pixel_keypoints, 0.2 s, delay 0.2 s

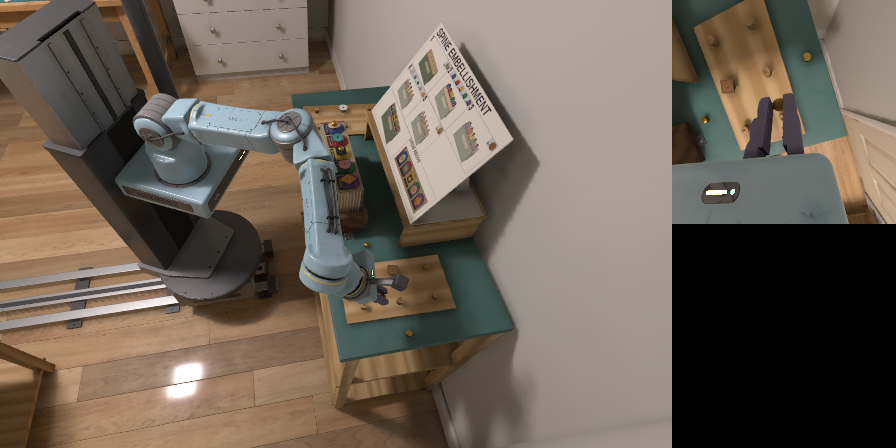R 99 159 802, 61 44 66, 1 83 -56, 13. Base. Camera 1670, 4 -55 -83

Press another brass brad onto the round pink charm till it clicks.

R504511469538542469540554477 B500500500
